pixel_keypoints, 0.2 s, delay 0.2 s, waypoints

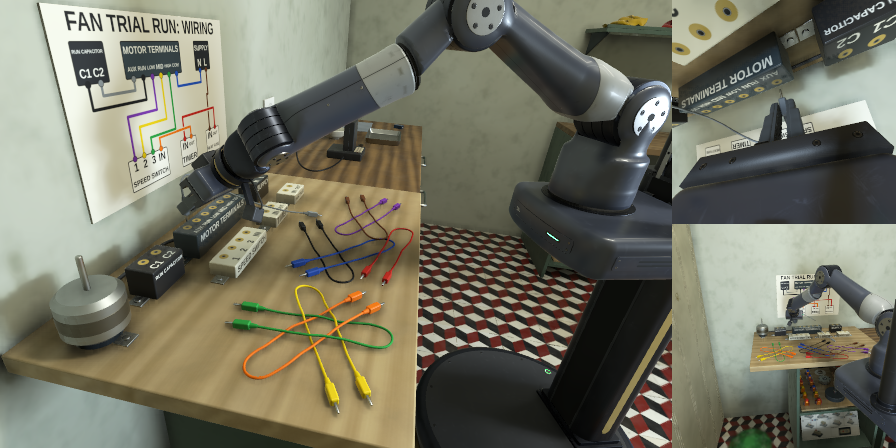R -263 -34 684, -73 42 55, -40 39 -83, 10. Base. Camera 388, 6 -89 -44

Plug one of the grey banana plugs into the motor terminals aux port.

R392431514358476506350482519 B500500500
